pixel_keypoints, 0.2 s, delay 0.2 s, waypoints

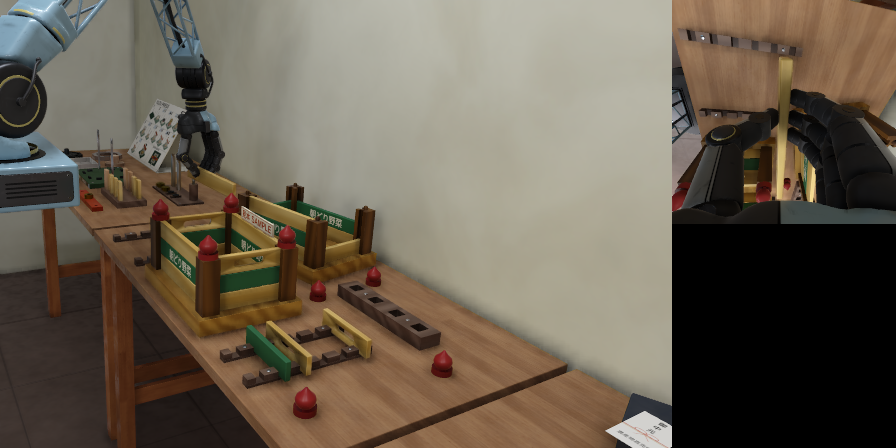R -401 -163 1840, 0 94 35, 78 -21 58, 7, tips 0 -17 175, 30 13 178, 0 13 178, -30 13 178. Base. Camera 648, 7 -95 -30

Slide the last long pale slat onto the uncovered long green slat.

R398352511397412512402411509t500523489i500487494m500488495r500486494 B499500500
